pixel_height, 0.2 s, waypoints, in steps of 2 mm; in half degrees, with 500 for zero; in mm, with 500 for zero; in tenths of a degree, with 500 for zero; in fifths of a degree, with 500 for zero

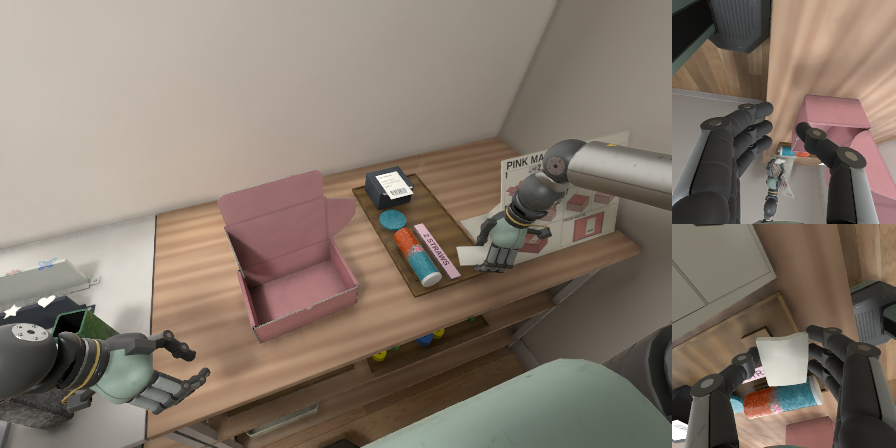R 381 638 463, -11 99 5, -5 5 -100, 50, tips 0 -34 145, 23 33 147, 0 34 147, -23 35 146. L -250 547 161, 45 86 22, -43 0 90, 26, tips 0 23 145, 23 -21 147, 0 -21 146, -23 -21 147. Base. Head -20 48. Camera 1575, 0 75 67, 100 0 0

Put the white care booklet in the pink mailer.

R479251481497488492485t500507499i500495499m500493499r500500500 L188367514500500500499i500500500m500500500r500500500 B500500500
